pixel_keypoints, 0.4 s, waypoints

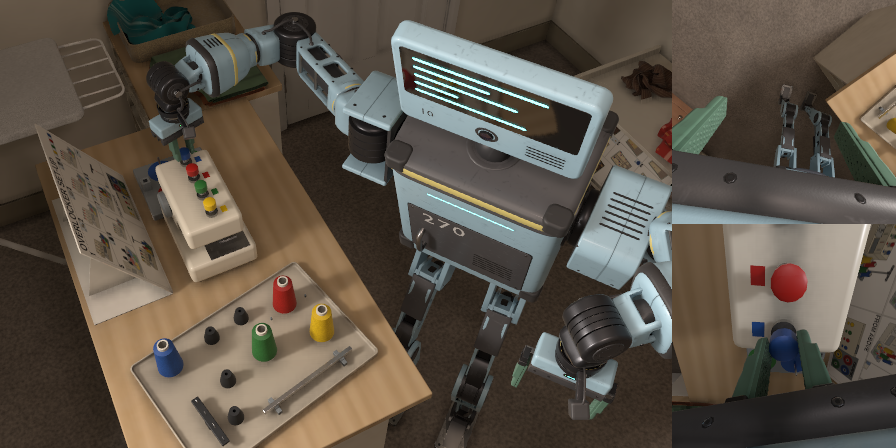R -357 -169 1634, -1 62 79, -72 54 -43, 27. L 342 267 1093, -2 61 79, -90 -36 25, 110. Base. Camera 1430, 1 -61 -79

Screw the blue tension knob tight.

R339335500356392493340389507 L738699500
